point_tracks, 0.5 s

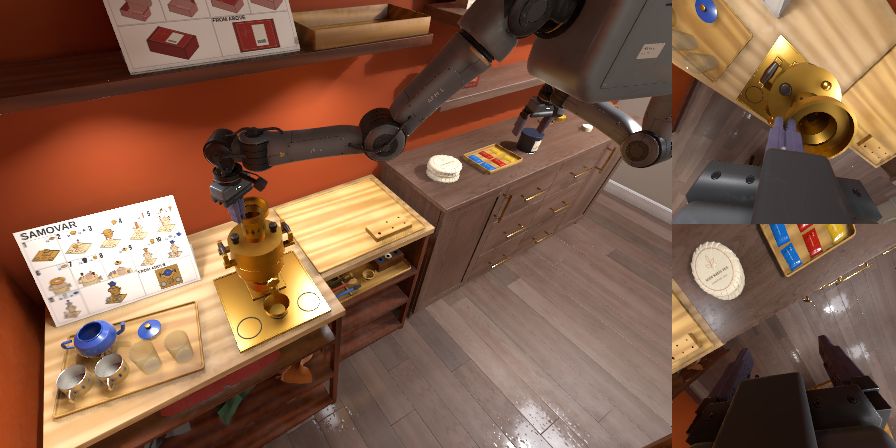R 716 -348 1282, -6 63 78, 98 -12 18, 94. L -262 -20 925, -2 73 68, 52 -57 64, 5. Base. Camera 1732, 3 -74 -67
0: (544.7, 100.2, 1.189)
1: (513.9, 130.5, 1.272)
2: (540.7, 128.2, 1.292)
10: (229.0, 179.0, 0.843)
11: (240.5, 213.1, 0.933)
12: (234.0, 218.3, 0.917)
base: (0.000, 0.000, 0.000)

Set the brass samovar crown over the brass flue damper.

0: (544.6, 100.2, 1.189)
1: (513.8, 130.5, 1.272)
2: (540.7, 128.2, 1.292)
10: (230.0, 182.9, 0.852)
11: (240.7, 216.8, 0.940)
12: (235.6, 221.0, 0.927)
